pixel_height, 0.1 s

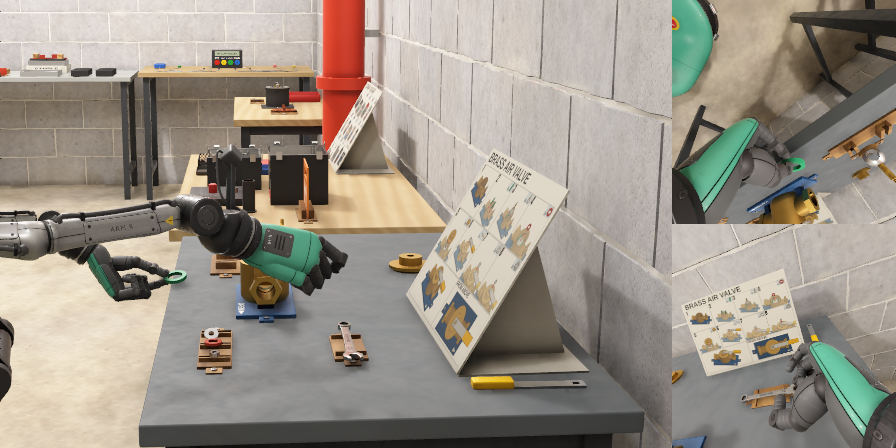R -35 388 1538, 21 60 77, 96 0 -27, 22, tips 16 21 107, 17 72 107, 6 43 74, -10 40 66, -21 39 60. L -319 522 2004, 100 1 8, 1 -100 0, 0, tips 14 -39 124, 17 -54 126, 6 -44 68, -10 -40 61, -21 -40 55. Base. Camera 534, 0 20 98, 100 0 0

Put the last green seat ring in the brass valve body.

R310269146500500500501t500500501i500500500m500500500l500500500 L161275015t504485495i503517494m500500497r500499497l500500498 B500500500
